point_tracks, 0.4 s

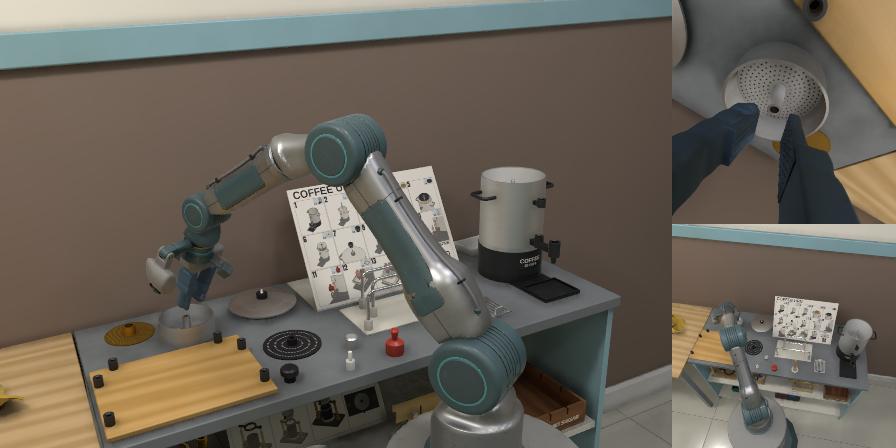R -330 169 1488, -29 79 53, -59 29 -76, 24. Base. Camera 1550, -4 -94 -33
0: (194.4, 258.1, 1.424)
1: (192.0, 296.3, 1.505)
2: (176.7, 303.9, 1.471)
base: (0.000, 0.000, 0.000)

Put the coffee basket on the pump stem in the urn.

0: (194.6, 258.2, 1.425)
1: (194.8, 295.1, 1.512)
2: (174.0, 305.4, 1.466)
